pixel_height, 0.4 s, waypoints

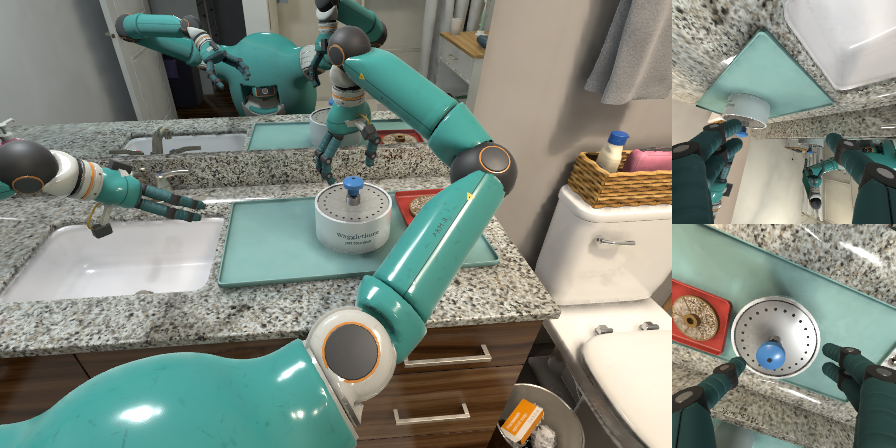R 22 386 725, 1 99 11, -86 6 -50, 84, tips 0 -51 146, 12 50 147, -12 50 147. L -296 392 609, 54 62 57, -77 9 63, 92, tips 0 55 146, 12 -54 147, -12 -54 147. Base. Camera 581, -1 59 81, 100 1 0

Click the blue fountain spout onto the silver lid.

R336181205515500499501t500500500i500501500m500501500 L177202189500500500499t500500500i500500500m500500500
